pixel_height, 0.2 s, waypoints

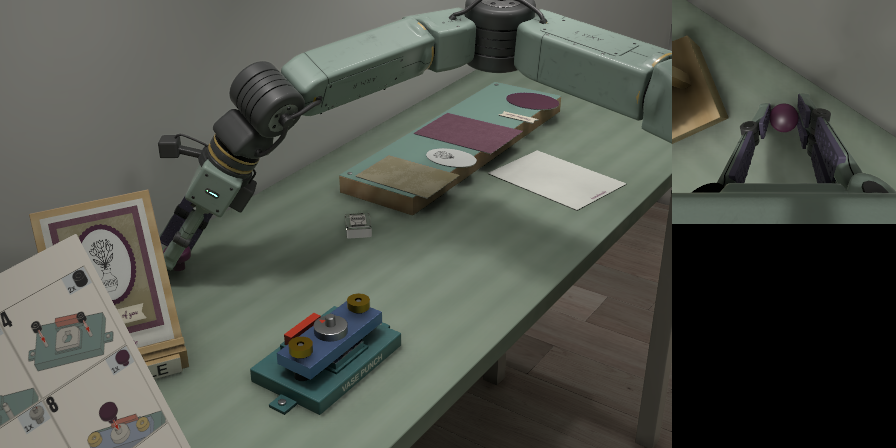R -237 616 1069, -56 83 4, 6 -1 100, 34. Base. Camera 660, -2 48 88, 100 4 0

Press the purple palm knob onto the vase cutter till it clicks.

R177234066500499500491 B500500500
